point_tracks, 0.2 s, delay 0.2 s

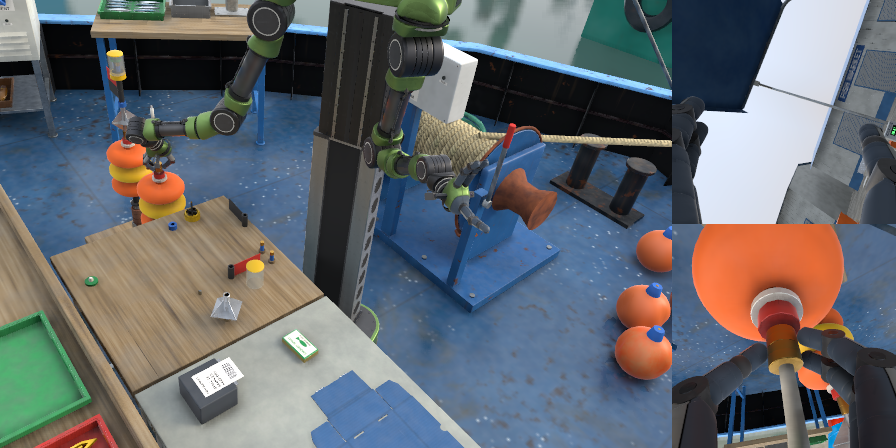R -677 -222 2205, -28 45 85, -95 0 -31, 25, tips 0 -22 144, 12 20 146, -12 21 147. L 333 -63 1323, 30 5 -95, 10 99 9, 126, tips 0 75 145, 12 -74 147, -12 -74 147. Base. Camera 2178, 10 -77 -63
0: (157.9, 147.1, 2.103)
1: (163.5, 164.8, 2.212)
2: (151.1, 164.5, 2.198)
3: (0.000, -0.022, 0.144)
4: (0.012, 0.020, 0.146)
5: (-0.012, 0.021, 0.147)
10: (454.5, 194.9, 1.437)
11: (483.3, 226.9, 1.330)
12: (478.3, 163.3, 1.317)
13: (0.000, 0.075, 0.145)
14: (0.012, -0.074, 0.147)
15: (-0.012, -0.074, 0.147)
base: (0.000, 0.000, 0.000)

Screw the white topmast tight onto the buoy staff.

0: (170.0, 140.6, 2.141)
1: (161.0, 161.4, 2.224)
2: (155.9, 166.5, 2.187)
3: (0.000, -0.024, 0.145)
4: (0.012, 0.018, 0.147)
5: (-0.012, 0.017, 0.147)
10: (455.1, 195.0, 1.438)
11: (483.9, 227.0, 1.330)
12: (479.0, 163.4, 1.317)
